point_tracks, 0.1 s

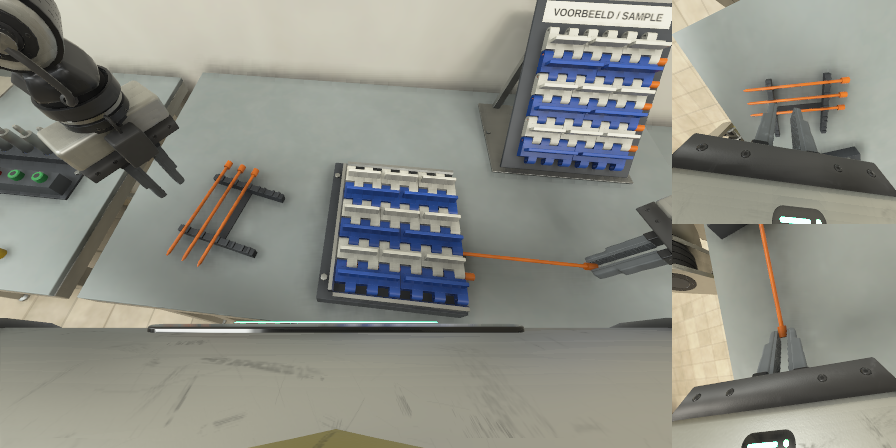R 415 65 401, -51 49 71, 11 -78 62, 11. L -251 -62 377, 0 46 89, 62 -70 36, 21. Base. Head 0 63. Camera 429, 0 -46 -89
0: (720.5, 228.3, 0.316)
1: (605.4, 273.6, 0.392)
2: (595.0, 256.4, 0.411)
10: (97.8, 112.2, 0.270)
11: (176.3, 172.2, 0.385)
12: (152.5, 189.8, 0.370)
base: (0.000, 0.000, 0.000)
head: (0.000, 1.098)

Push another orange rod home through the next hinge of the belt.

0: (708.8, 227.1, 0.317)
1: (595.5, 271.7, 0.393)
2: (586.5, 256.2, 0.411)
10: (98.3, 112.1, 0.271)
11: (176.6, 172.0, 0.385)
12: (152.8, 189.7, 0.370)
head: (0.001, 1.096)
